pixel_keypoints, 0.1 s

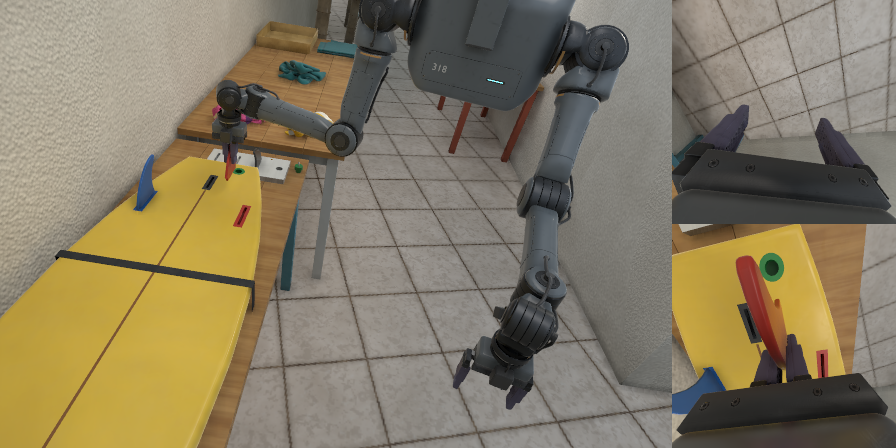R -336 -210 1319, -14 77 62, 99 16 1, 12. L 292 328 819, -13 78 61, 93 31 -20, 94. Base. Camera 855, 13 -78 -61

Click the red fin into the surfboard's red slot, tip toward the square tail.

R396362471394413472401415472 L669692500
